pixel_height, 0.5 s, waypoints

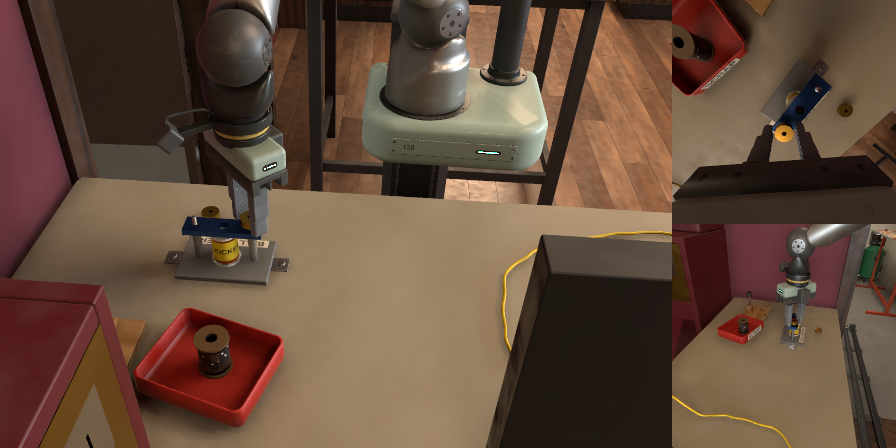R -103 521 655, 0 100 0, -60 0 80, 32. Camera 601, 0 63 78, 100 -1 0

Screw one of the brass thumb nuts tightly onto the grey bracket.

R249216079500491500468
